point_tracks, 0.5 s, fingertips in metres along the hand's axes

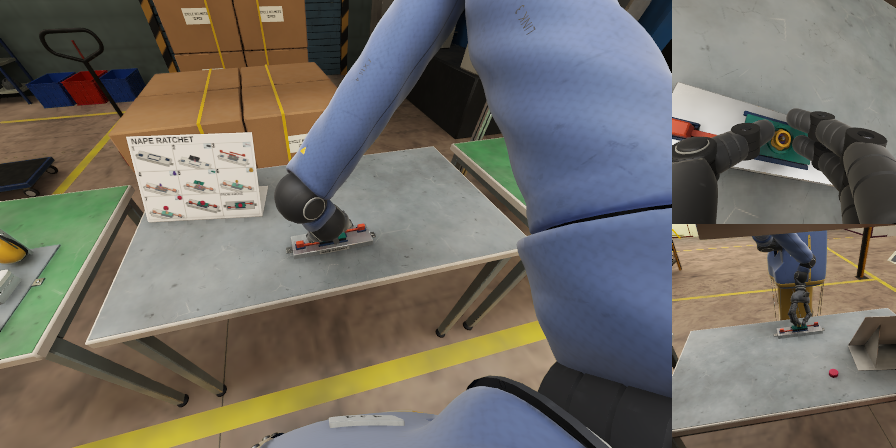R -18 15 756, 1 7 100, 89 -46 3, 15, tips 0 -21 176, 15 12 177, -15 20 179. Base. Camera 621, 0 -70 -72
0: (327.7, 225.6, 0.637)
1: (324.0, 230.6, 0.756)
2: (334.0, 225.4, 0.757)
3 thumb: (0.000, -0.021, 0.176)
4 index: (0.015, 0.012, 0.177)
5 middle: (-0.015, 0.020, 0.179)
base: (0.000, 0.000, 0.000)

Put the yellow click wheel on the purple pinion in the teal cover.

0: (327.4, 222.7, 0.628)
1: (323.5, 228.3, 0.747)
2: (334.2, 222.8, 0.749)
4 index: (0.015, 0.019, 0.178)
